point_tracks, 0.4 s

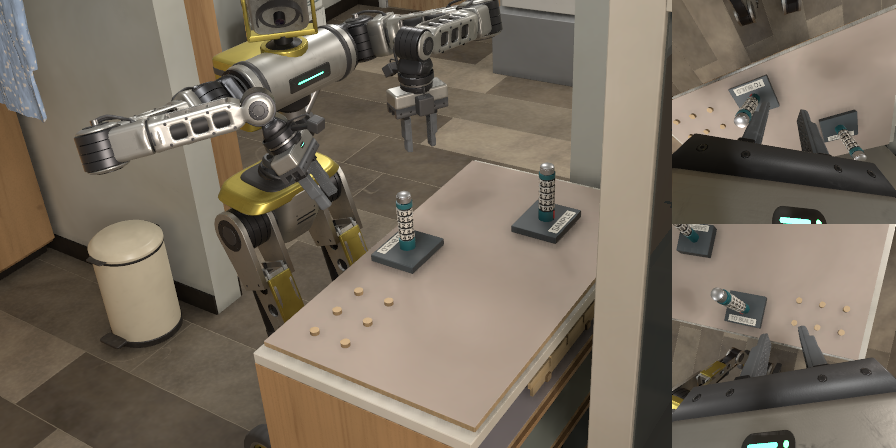R -17 -53 1735, 58 75 33, -22 53 -82, 40. L 169 -164 1886, 10 85 52, 93 -27 25, 40. Base. Camera 1080, -10 -85 -52
0: (286.7, 144.0, 1.695)
1: (329.1, 186.2, 1.759)
2: (321.8, 202.6, 1.710)
10: (415.6, 85.9, 1.824)
11: (432.6, 137.6, 1.894)
12: (405.6, 144.8, 1.879)
base: (0.000, 0.000, 0.000)

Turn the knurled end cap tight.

0: (286.7, 144.1, 1.695)
1: (329.0, 186.4, 1.759)
2: (321.7, 202.7, 1.710)
10: (418.3, 78.1, 1.834)
11: (434.6, 129.5, 1.905)
12: (408.7, 137.3, 1.887)
